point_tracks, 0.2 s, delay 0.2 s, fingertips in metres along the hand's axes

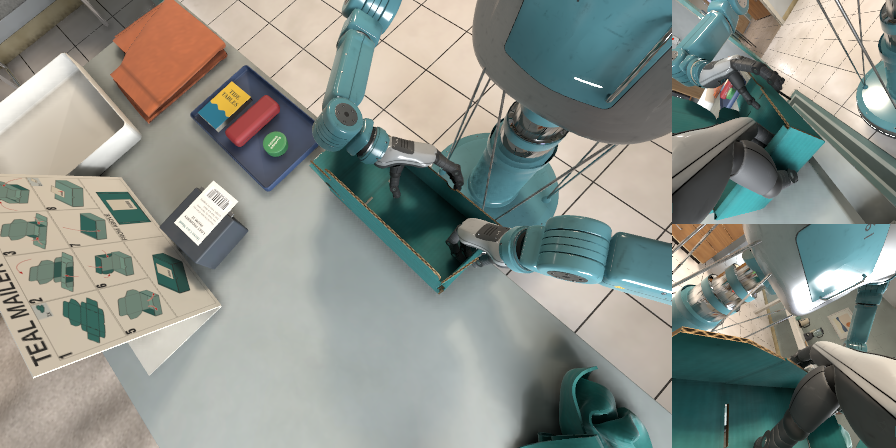R 175 -73 667, 39 60 70, 91 -14 -39, 96, tips 11 -10 122, 21 105 124, 4 106 125. L 249 63 623, 11 53 84, 66 59 -46, 4, tips 15 -38 123, 21 -57 123, 4 -57 123. Base. Camera 1463, -15 -30 -94
0: (409.3, 138.6, 0.583)
1: (395.1, 191.0, 0.690)
2: (454.8, 180.3, 0.644)
3 thumb: (0.011, -0.010, 0.122)
4 index: (0.021, 0.105, 0.124)
5 middle: (0.004, 0.106, 0.125)
10: (487.6, 222.6, 0.522)
11: (475.9, 261.5, 0.617)
12: (464.9, 253.2, 0.628)
13 thumb: (0.015, -0.038, 0.123)
14 index: (0.021, -0.057, 0.123)
15 middle: (0.004, -0.057, 0.123)
base: (0.000, 0.000, 0.000)

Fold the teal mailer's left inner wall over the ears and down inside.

0: (408.1, 132.9, 0.575)
1: (400.0, 185.2, 0.680)
2: (453.9, 174.2, 0.634)
3 thumb: (0.019, 0.003, 0.126)
4 index: (0.021, 0.095, 0.126)
5 middle: (0.004, 0.100, 0.125)
10: (485.9, 221.4, 0.524)
11: (473.4, 259.3, 0.621)
12: (464.3, 252.3, 0.630)
13 thumb: (0.022, -0.065, 0.110)
14 index: (0.020, -0.046, 0.119)
15 middle: (0.004, -0.050, 0.120)
